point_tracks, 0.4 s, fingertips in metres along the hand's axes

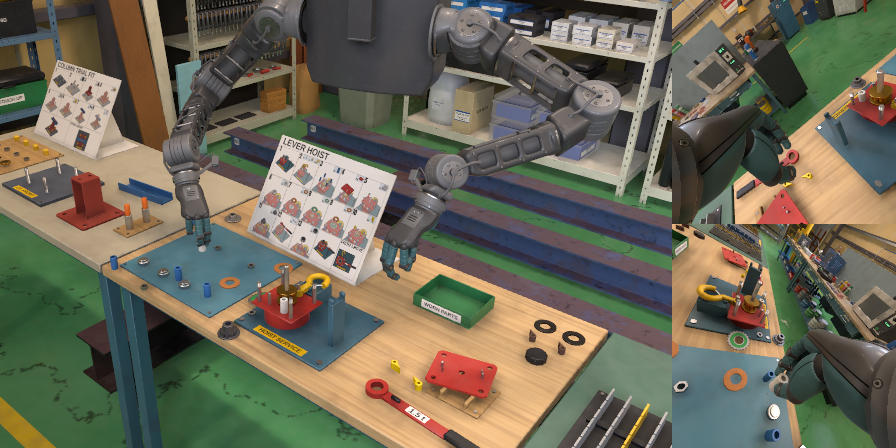R -332 37 1676, -2 89 46, 35 44 -83, 8, tips 15 36 124, 24 60 126, 6 58 125, -11 42 56. L 133 93 1407, -1 88 47, 74 -31 60, 26, tips 15 -26 124, 23 -67 125, 6 -67 125, -10 -40 66. Base. Camera 947, 2 -89 -46
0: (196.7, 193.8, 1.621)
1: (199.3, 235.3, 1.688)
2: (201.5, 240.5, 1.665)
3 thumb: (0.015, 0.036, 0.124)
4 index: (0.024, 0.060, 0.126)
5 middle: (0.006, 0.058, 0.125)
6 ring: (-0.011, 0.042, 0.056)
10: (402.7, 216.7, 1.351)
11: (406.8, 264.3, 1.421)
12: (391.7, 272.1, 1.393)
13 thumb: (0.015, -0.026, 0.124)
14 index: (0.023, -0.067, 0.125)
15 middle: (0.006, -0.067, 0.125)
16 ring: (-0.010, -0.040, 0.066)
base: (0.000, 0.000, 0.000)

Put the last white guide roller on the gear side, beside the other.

0: (223.7, 201.0, 1.557)
1: (226.0, 244.9, 1.620)
2: (227.8, 248.8, 1.603)
3 thumb: (0.016, 0.052, 0.119)
4 index: (0.022, 0.050, 0.123)
5 middle: (0.006, 0.051, 0.122)
10: (402.8, 216.7, 1.351)
11: (406.9, 264.3, 1.421)
12: (391.7, 272.1, 1.393)
